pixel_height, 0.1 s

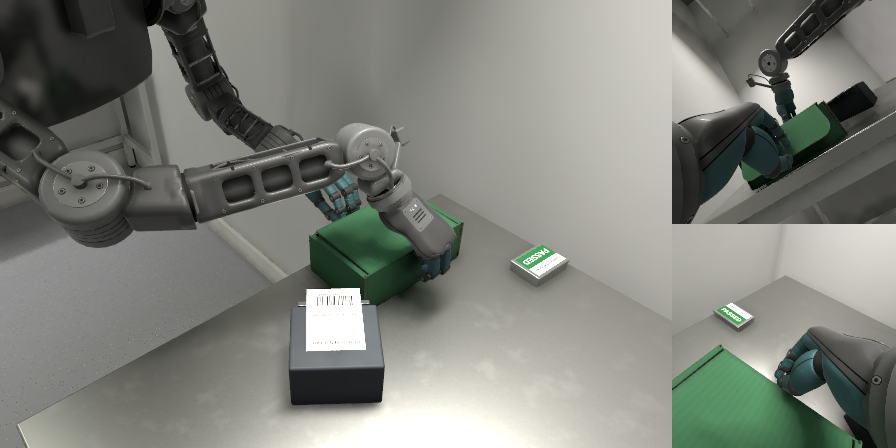R 144 569 666, 9 96 28, 76 11 -64, 0, tips 14 44 123, 22 52 126, 4 51 125, -12 51 122. L 8 594 814, 48 63 -62, -39 78 49, 12, tips 16 -38 122, 21 -65 125, 4 -65 124, -12 -62 122. Camera 630, 0 60 80, 100 0 0

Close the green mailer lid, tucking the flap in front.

R426260060500500500500t501501500i500497499m500499500r500500500 L340220030501499500491t500495499i500508499m500502500r500500500
